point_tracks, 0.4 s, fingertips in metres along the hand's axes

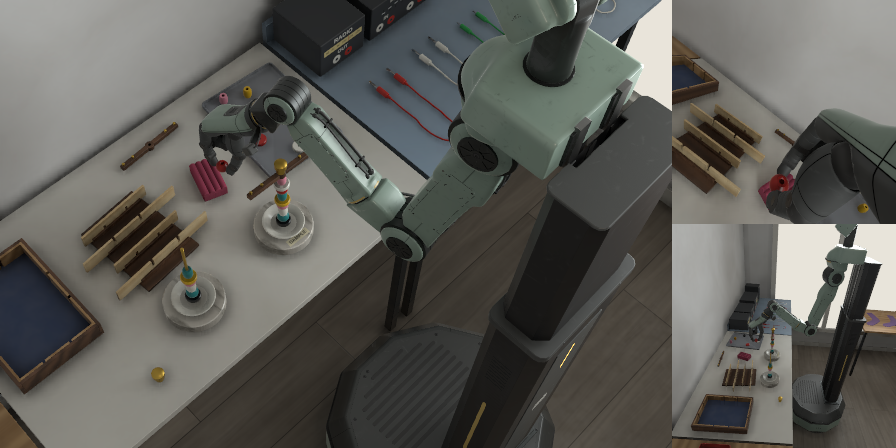R -231 -124 1860, -13 63 76, -85 -47 25, 10, tips 19 34 149, 21 74 150, 9 54 76, -14 51 68. Base. Camera 1726, 2 -52 -85
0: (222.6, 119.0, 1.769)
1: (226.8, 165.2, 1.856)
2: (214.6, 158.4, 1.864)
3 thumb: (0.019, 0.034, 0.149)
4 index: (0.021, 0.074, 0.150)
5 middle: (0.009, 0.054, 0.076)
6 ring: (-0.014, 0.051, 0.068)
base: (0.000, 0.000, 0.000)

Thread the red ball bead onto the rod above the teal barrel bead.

0: (203.7, 145.5, 1.693)
1: (207.9, 191.7, 1.781)
2: (199.1, 187.6, 1.786)
3 thumb: (0.020, 0.044, 0.146)
4 index: (0.022, 0.065, 0.147)
6 ring: (-0.013, 0.051, 0.068)
base: (0.000, 0.000, 0.001)
